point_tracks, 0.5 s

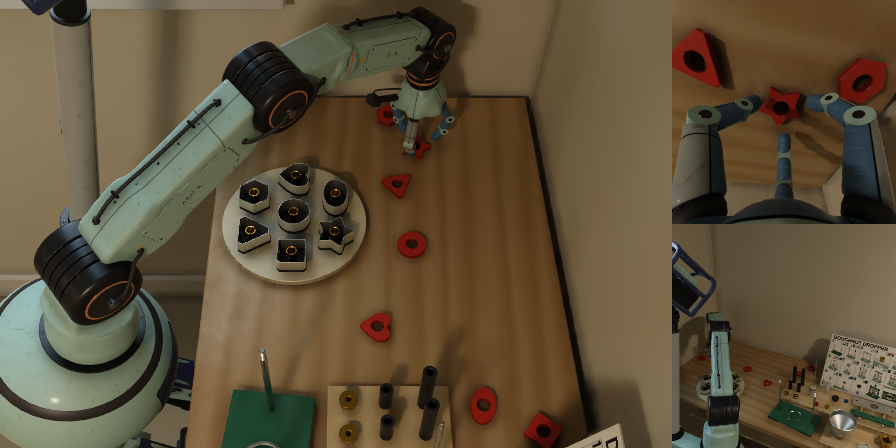R 156 -168 1563, 1 60 80, 34 -76 56, 58, tips 0 -37 146, 32 18 146, -32 19 147. Base. Camera 1987, 0 -60 -80
0: (420.4, 90.5, 1.467)
1: (410.0, 150.1, 1.542)
2: (421.3, 121.8, 1.585)
3: (0.000, -0.037, 0.146)
4: (0.032, 0.018, 0.146)
5: (-0.032, 0.019, 0.147)
base: (0.000, 0.000, 0.000)

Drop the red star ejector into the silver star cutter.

0: (419.6, 98.3, 1.483)
1: (411.6, 151.3, 1.566)
2: (418.4, 134.2, 1.593)
3: (0.000, -0.026, 0.146)
4: (0.021, 0.011, 0.145)
5: (-0.020, 0.012, 0.145)
